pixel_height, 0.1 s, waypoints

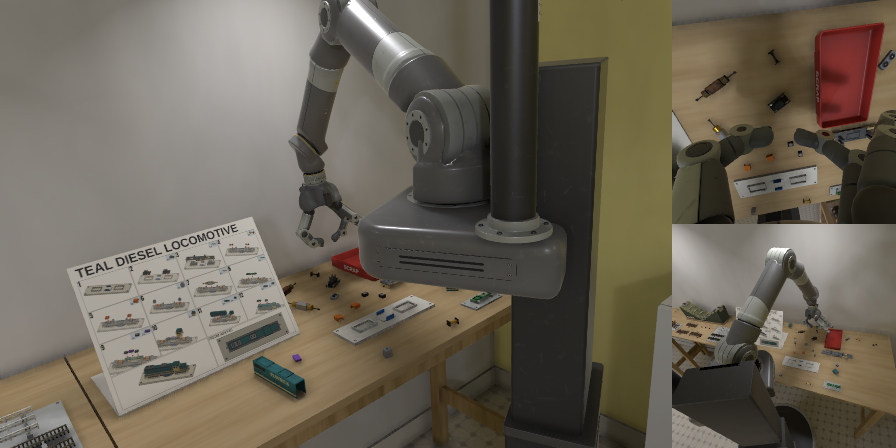R -65 466 1381, 9 99 5, 88 -11 46, 24, tips 0 -25 158, 30 123 159, 0 22 160, -30 122 159. Base. Camera 596, -3 29 96, 100 9 0

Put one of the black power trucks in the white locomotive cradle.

R328242128500480500501t500500499i500502498m500500500r500502498 B501500500
